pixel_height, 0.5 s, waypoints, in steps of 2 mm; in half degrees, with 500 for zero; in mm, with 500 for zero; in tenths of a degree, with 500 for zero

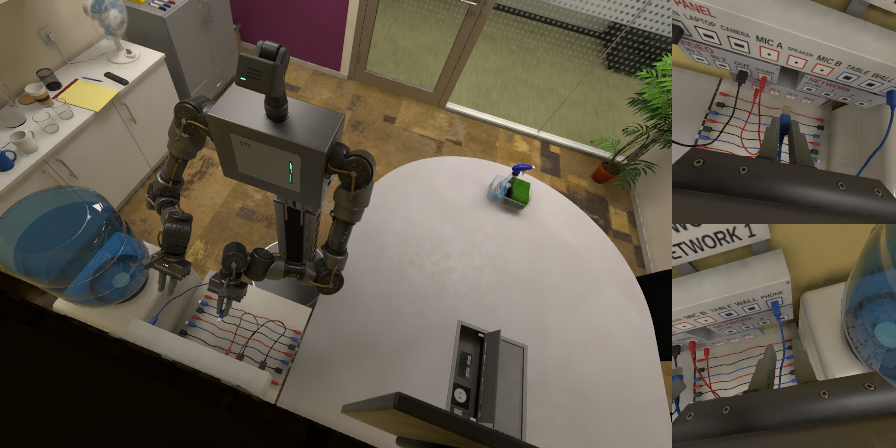R -438 1035 349, -26 78 -57, -93 -3 37, 23. L -256 1064 294, -21 80 -56, -95 -3 31, 13. Base. Camera 2128, 9 85 52, 99 -11 0

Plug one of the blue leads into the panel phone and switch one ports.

R186269532507514465500 L210307523496506505487
